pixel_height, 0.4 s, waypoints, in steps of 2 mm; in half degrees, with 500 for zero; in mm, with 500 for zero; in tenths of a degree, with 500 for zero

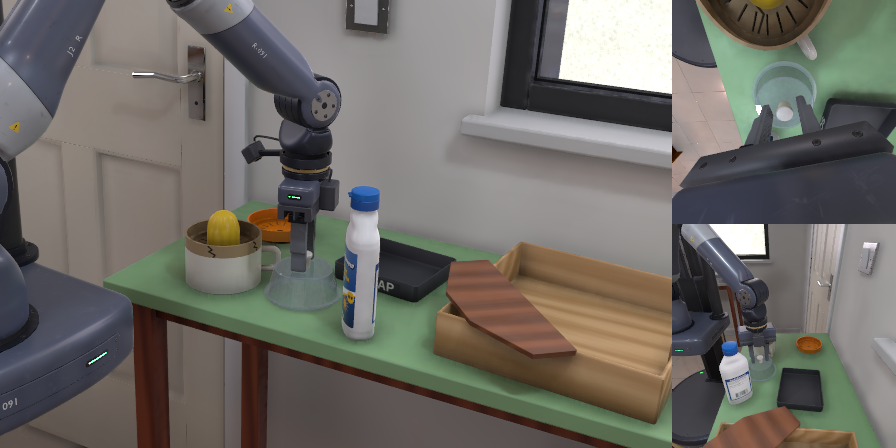R -24 499 1163, 0 100 0, 21 0 98, 36. Base. Camera 1277, 2 36 93, 100 -4 0

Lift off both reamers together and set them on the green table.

R301240400500500500500 B500500500
